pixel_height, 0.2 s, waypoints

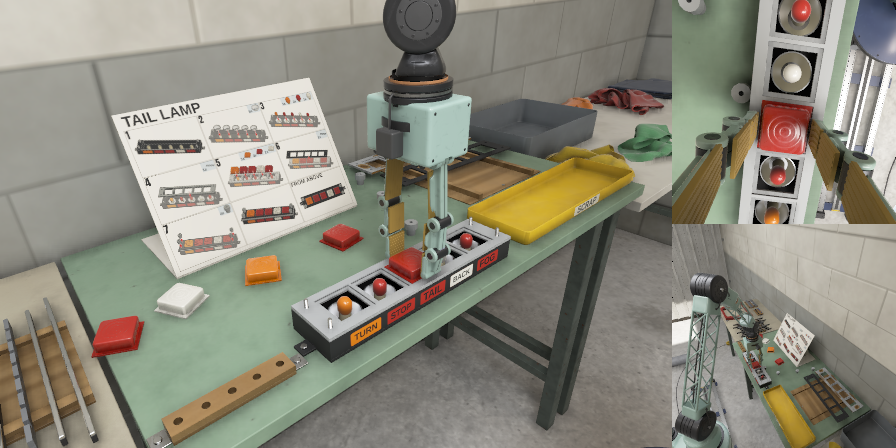R 100 376 613, 0 100 0, 61 0 -79, 64. Base. Camera 444, -2 46 89, 100 5 0

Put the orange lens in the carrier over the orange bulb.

R410240087500501500499 B500500500
